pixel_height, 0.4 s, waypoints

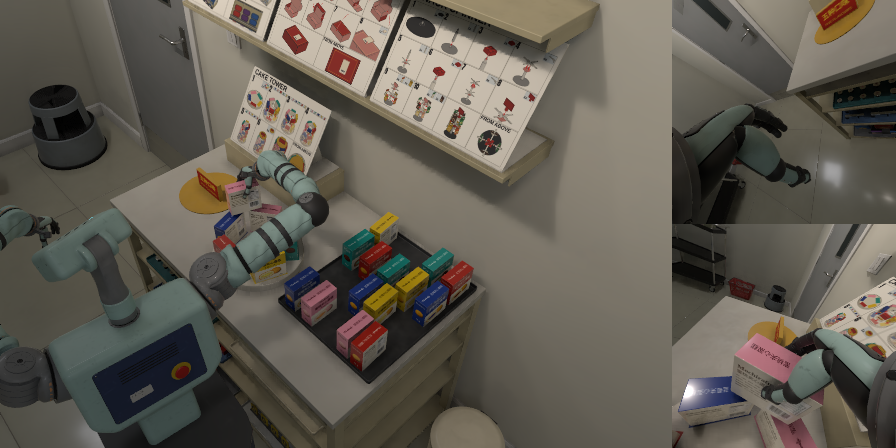R -294 1208 1419, -36 92 -15, -40 -1 92, 41, tips 13 11 105, 18 64 106, 4 65 105. L -862 1256 1234, -2 100 2, 0 2 -100, 60, tips 12 -3 105, 17 -76 105, 4 -75 105. Base. Camera 1417, 1 69 72, 100 -1 0

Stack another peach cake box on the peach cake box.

R242191201500500500485t500506499i500496499m500498500 L051239162500500500501t500501500i500500500m500500500 B500500500
